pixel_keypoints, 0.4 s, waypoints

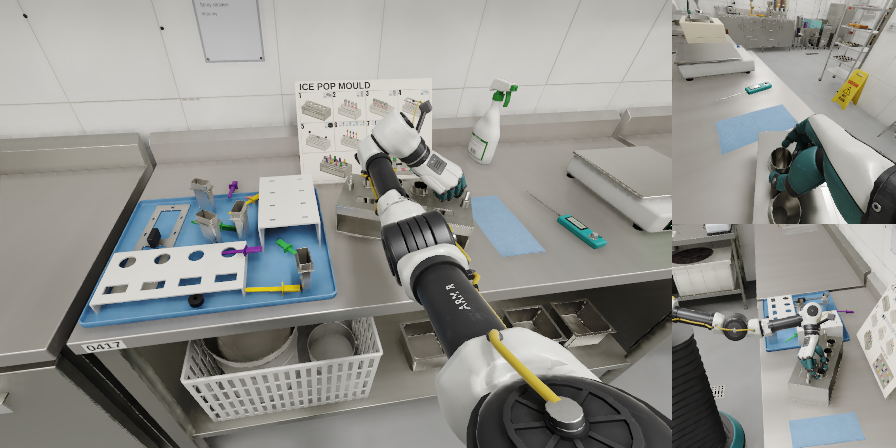R 272 -85 811, 30 42 86, 79 39 -47, 26, tips 15 18 124, 15 75 126, 6 43 74, -9 40 66, -21 39 60. Base. Head -38 39. Camera 1468, 2 -76 -65

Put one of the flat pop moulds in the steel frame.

R596393467588434471604440478t500504499i501495499m500500500r500500500l500500500 B500500500
